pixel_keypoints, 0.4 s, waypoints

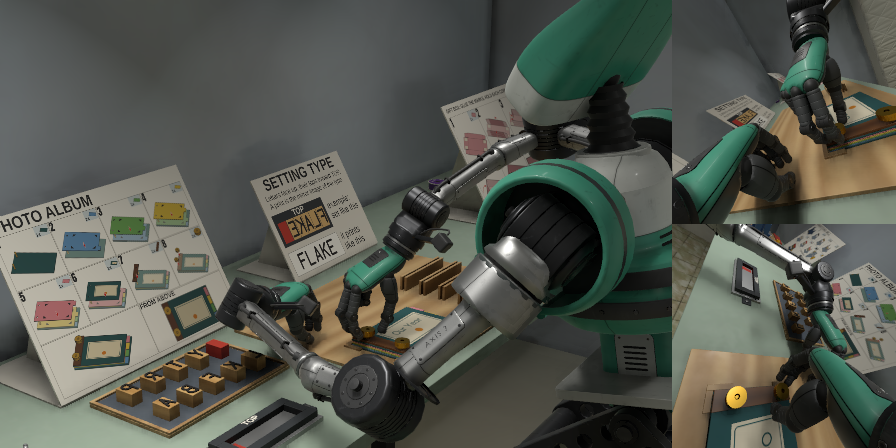R 56 175 1738, -1 95 31, -93 11 -35, 30, tips 14 24 124, 24 69 125, 6 70 125, -10 42 63, -21 39 57. L -42 182 1765, 32 70 64, -27 72 -64, 12, tips 15 -34 124, 21 -61 126, 4 -61 125, -12 -61 122, -28 -64 109. Base. Camera 1522, 0 -95 -31

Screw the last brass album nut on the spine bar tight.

R531552502537647506522659496t501500501i500500500m500500500r500499502l500500502 L450596502471682498478648504t496518502i500500500m500500500l500500500 B500500500
